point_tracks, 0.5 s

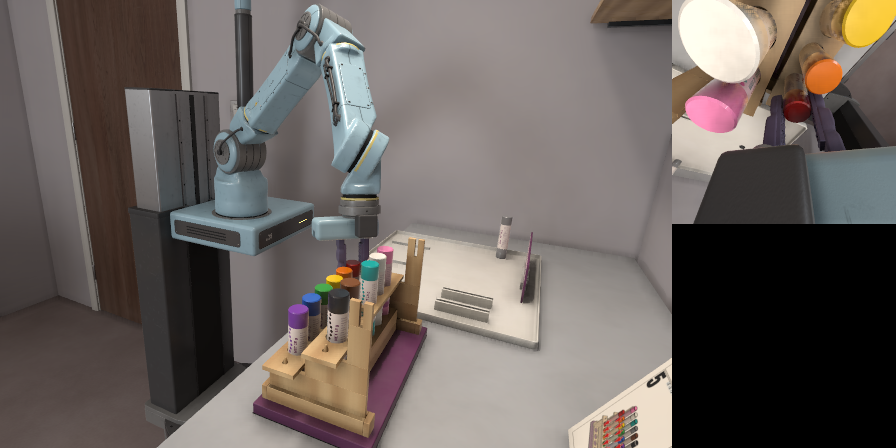R 40 74 675, 0 99 15, -97 4 -26, 25. Base. Camera 382, 4 -96 -28
0: (358.8, 195.5, 0.657)
1: (371.0, 265.7, 0.680)
2: (345.7, 267.6, 0.669)
base: (0.000, 0.000, 0.000)

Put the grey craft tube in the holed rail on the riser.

0: (359.9, 193.8, 0.657)
1: (376.1, 263.7, 0.682)
2: (342.4, 266.1, 0.667)
